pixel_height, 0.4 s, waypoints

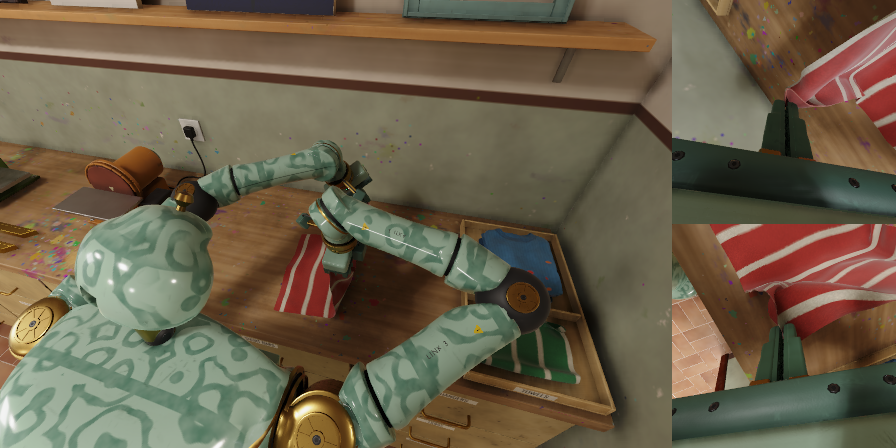R 18 547 444, 11 97 23, 29 -25 92, 3. L 72 539 677, 51 79 33, -79 58 -18, 2. Base. Camera 738, -1 68 73, 100 1 0

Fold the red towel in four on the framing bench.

R349266189498502498497 L364198198518528511498 B500500500
